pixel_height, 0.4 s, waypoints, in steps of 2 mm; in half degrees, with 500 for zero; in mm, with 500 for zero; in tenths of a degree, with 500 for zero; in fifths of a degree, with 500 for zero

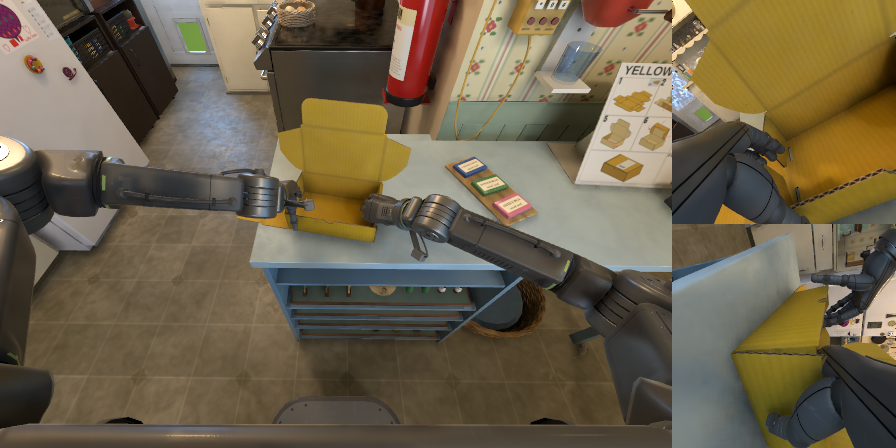R 101 518 418, 9 77 64, -98 -4 19, 12, tips 12 28 103, 18 53 105, 3 52 105, -11 52 103, -23 50 92. L -95 491 412, 13 99 7, 1 7 -100, 81, tips 12 8 104, 17 -86 105, 3 -86 105, -11 -86 102, -23 -83 88. Base. Head 0 52. Camera 1347, 0 80 60, 100 0 0

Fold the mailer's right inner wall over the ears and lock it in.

R374217409500501500497t500501500i500498500m500500500r500500500l500500500 L295209428500500500499t500500500i500500501m499500500r500500500l499498499 B500500500
